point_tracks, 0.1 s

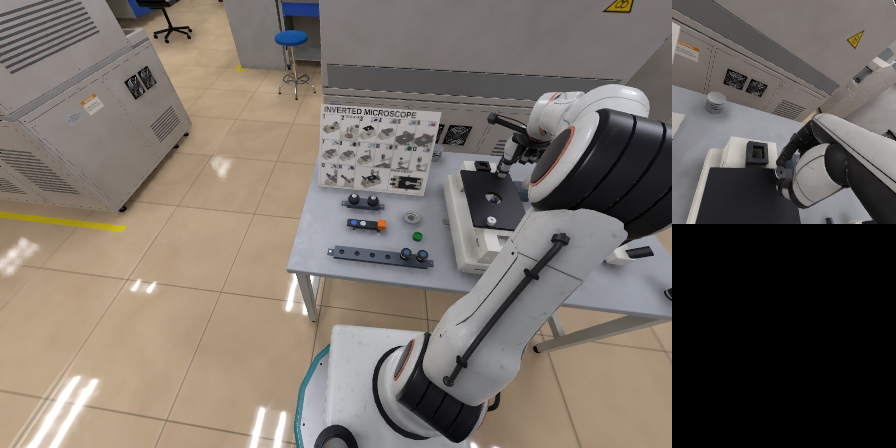R 544 -179 808, 1 60 80, 61 -64 47, 5, tips 12 50 176, 27 88 179, 9 64 98, -14 59 88, -31 58 79. Base. Camera 1435, 0 -60 -80
0: (522.4, 136.3, 0.712)
1: (499.5, 170.5, 0.802)
2: (501.7, 166.4, 0.814)
3: (0.012, 0.050, 0.176)
4: (0.027, 0.088, 0.179)
5: (0.009, 0.064, 0.098)
6: (-0.014, 0.059, 0.088)
7: (-0.031, 0.058, 0.079)
base: (0.000, 0.000, 0.000)

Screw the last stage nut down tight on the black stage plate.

0: (522.4, 136.2, 0.712)
1: (499.7, 169.9, 0.803)
2: (501.5, 166.7, 0.813)
3: (0.021, 0.054, 0.175)
4: (0.022, 0.083, 0.177)
5: (0.009, 0.064, 0.097)
6: (-0.014, 0.059, 0.087)
7: (-0.030, 0.058, 0.079)
